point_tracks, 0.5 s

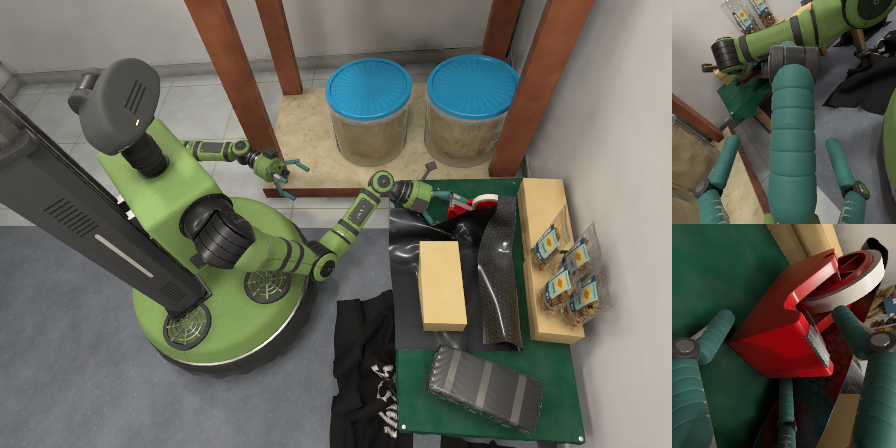R 341 -40 1084, 94 32 8, 22 -43 -88, 92. L -118 -121 1157, 79 49 -36, -59 76 -28, 102. Camera 984, -12 -51 -85
0: (415.8, 195.1, 1.074)
1: (445.5, 217.5, 1.133)
2: (465.1, 199.5, 1.035)
10: (267.2, 166.0, 1.201)
11: (283.5, 197.9, 1.140)
12: (308.4, 168.7, 1.175)

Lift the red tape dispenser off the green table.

0: (418.3, 196.4, 1.079)
1: (451.1, 217.3, 1.125)
2: (466.6, 200.5, 1.037)
